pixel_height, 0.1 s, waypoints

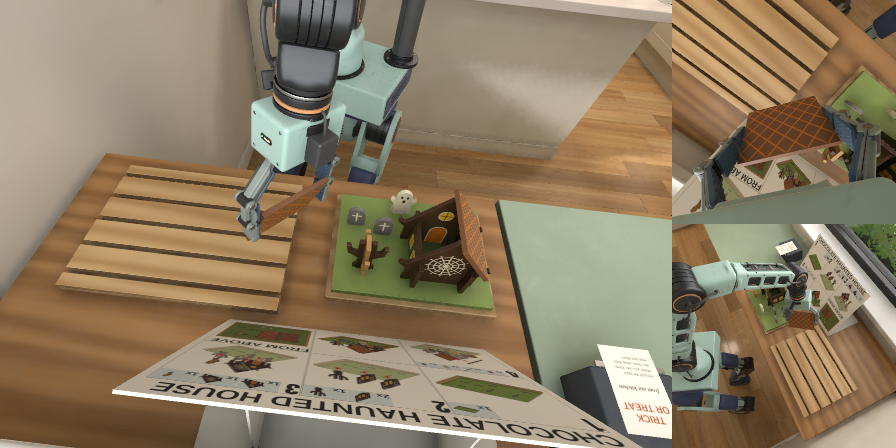R -46 412 314, -13 99 -8, 69 14 71, 121. Camera 545, 5 81 58, 100 -7 0

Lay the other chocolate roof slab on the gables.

R319209138507483505491
